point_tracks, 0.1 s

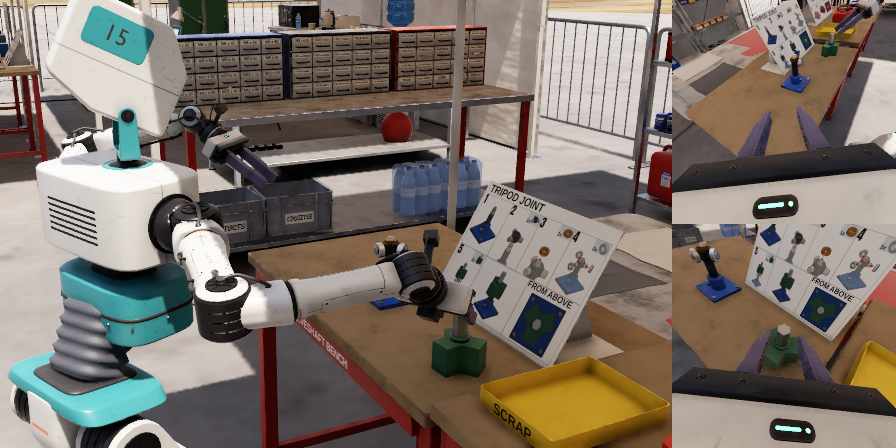R 224 168 1473, 39 34 85, 87 16 -47, 51. L -177 -114 2009, 76 62 -20, -45 28 -85, 48. Base. Camera 743, 0 -95 -31
0: (436.5, 296.2, 1.371)
1: (437.1, 309.0, 1.490)
2: (472.8, 317.0, 1.457)
10: (230.9, 150.0, 2.033)
11: (258.5, 181.4, 1.981)
12: (272.3, 175.2, 2.038)
base: (0.000, 0.000, 0.000)

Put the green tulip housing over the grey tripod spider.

0: (437.1, 297.7, 1.369)
1: (437.3, 310.6, 1.488)
2: (473.2, 318.4, 1.456)
